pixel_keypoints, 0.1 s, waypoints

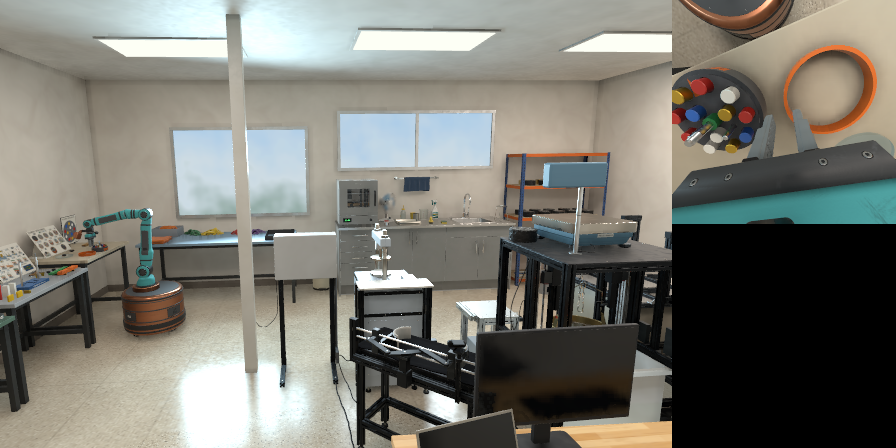R -2477 216 3993, 2 99 16, -3 16 -99, 26. Base. Camera 897, -1 -99 -16

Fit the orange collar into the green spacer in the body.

R255515500258532500255533500 B500500500
